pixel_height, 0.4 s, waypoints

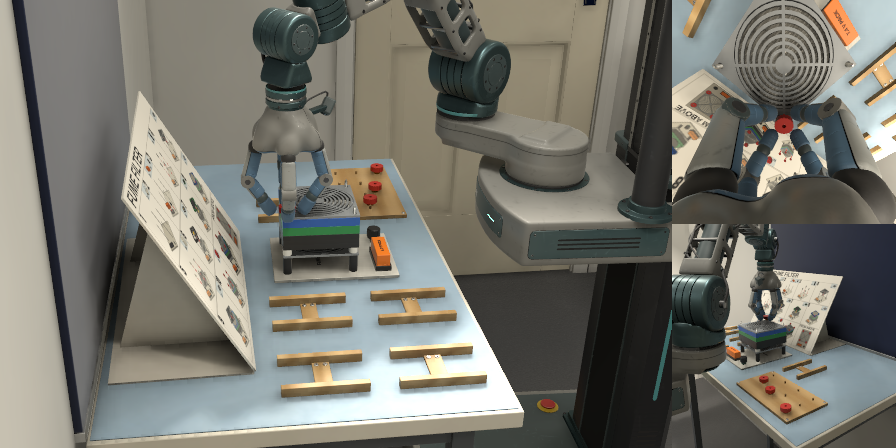R -67 567 1236, 0 100 0, 11 0 -99, 32, tips 0 -25 157, 25 0 157, 0 26 158, -25 0 157. Base. Camera 696, 1 44 90, 100 -1 0

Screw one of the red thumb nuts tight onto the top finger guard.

R286203129501387501501t500500500i500500500m500500500r500500500 B500500500
